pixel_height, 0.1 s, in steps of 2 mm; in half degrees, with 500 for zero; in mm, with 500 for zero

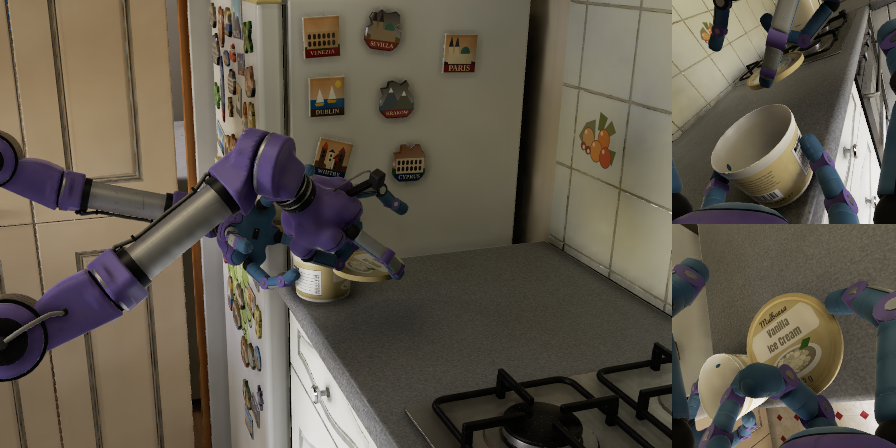R 48 469 1202, 55 70 45, -54 71 -45, 55, tips 0 -101 179, 65 0 179, 0 -26 113, -65 1 179. L -69 497 1311, 70 1 -71, -68 -31 -67, 195, tips 0 116 177, 139 0 161, 1 -108 178, -40 -1 179. Camera 1545, 0 32 95, 100 0 0

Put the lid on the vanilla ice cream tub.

R339251538501488501500t500501500i496500500m500500501r504500500 L295249524500500500494t500499500i500500501m500506502r501497500
